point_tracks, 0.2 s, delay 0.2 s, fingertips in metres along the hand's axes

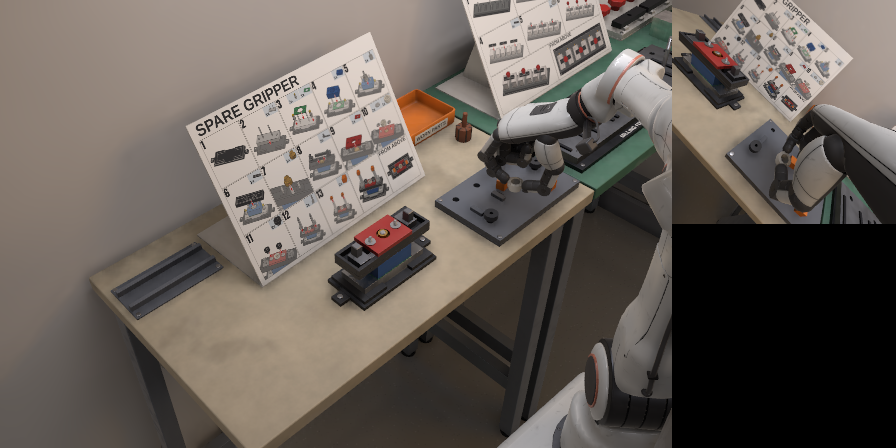R 324 -69 1365, 0 72 70, -84 -38 39, 11, tips 25 43 155, 25 87 157, 9 63 91, -15 60 82, -31 58 75. Base. Camera 942, -4 -74 -67
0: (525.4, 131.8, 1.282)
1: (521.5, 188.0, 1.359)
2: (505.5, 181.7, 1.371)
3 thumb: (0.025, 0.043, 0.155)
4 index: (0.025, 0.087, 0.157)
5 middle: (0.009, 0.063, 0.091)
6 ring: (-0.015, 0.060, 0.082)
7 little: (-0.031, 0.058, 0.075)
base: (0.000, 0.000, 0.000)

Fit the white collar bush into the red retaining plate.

0: (526.1, 128.3, 1.277)
1: (519.2, 183.9, 1.357)
2: (508.9, 179.9, 1.364)
3 thumb: (0.025, 0.046, 0.154)
4 index: (0.026, 0.084, 0.155)
7 little: (-0.030, 0.058, 0.074)
